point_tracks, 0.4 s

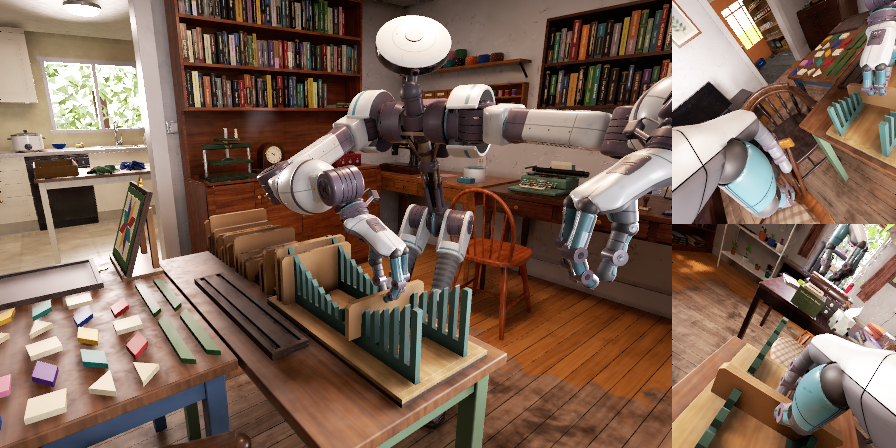R 110 143 861, 6 97 23, 61 15 -78, 8, tips 20 46 153, 29 75 155, 6 74 154. L 357 63 550, 1 97 26, 97 -7 22, 17, tips 19 -40 153, 30 -78 155, 6 -78 155. Base. Camera 487, -1 -97 -26
0: (384.3, 235.4, 0.833)
1: (381.4, 287.0, 0.871)
2: (390.5, 290.6, 0.850)
3: (0.020, 0.046, 0.153)
4: (0.029, 0.075, 0.155)
5: (0.006, 0.074, 0.154)
10: (607.3, 182.3, 0.519)
11: (604.2, 266.9, 0.554)
12: (581.7, 269.5, 0.546)
13: (0.019, -0.040, 0.153)
14: (0.030, -0.078, 0.155)
15: (0.006, -0.078, 0.155)
base: (0.000, 0.000, 0.000)

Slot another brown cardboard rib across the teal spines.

0: (384.0, 246.9, 0.840)
1: (382.4, 298.2, 0.875)
2: (388.9, 300.9, 0.859)
3: (0.022, 0.061, 0.148)
4: (0.029, 0.067, 0.153)
5: (0.006, 0.068, 0.152)
10: (607.3, 182.1, 0.519)
11: (604.2, 266.8, 0.554)
12: (581.8, 269.4, 0.546)
